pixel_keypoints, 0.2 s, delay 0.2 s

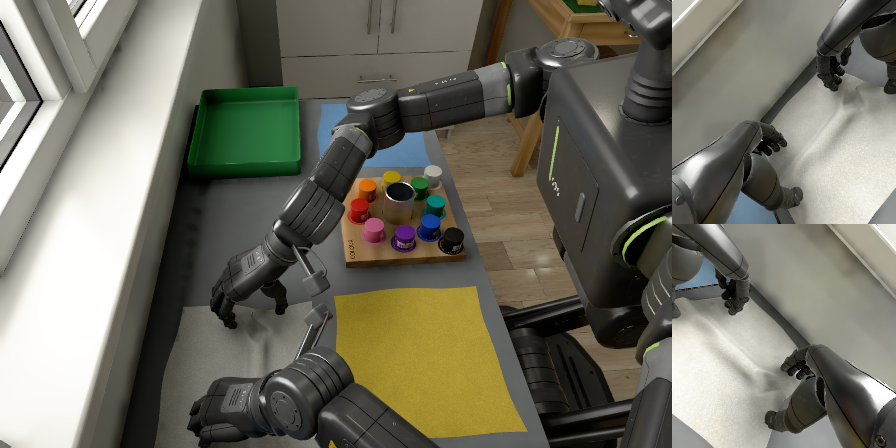R -130 146 759, 0 67 74, -96 20 -18, 63, tips 15 8 125, 21 86 126, 4 86 126, -13 87 121, -27 85 110. L -125 271 643, -1 67 74, 97 18 -15, 63, tips 15 -8 124, 21 -86 126, 4 -87 125, -13 -87 122, -27 -87 110. Base. Camera 687, 0 -67 -74

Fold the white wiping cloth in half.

R406565501443622501390640502t500499500i500500500m500500500r500500500l500501499 L392741498437806498378784499t500501500i500499500m500500500r500500500l499496499
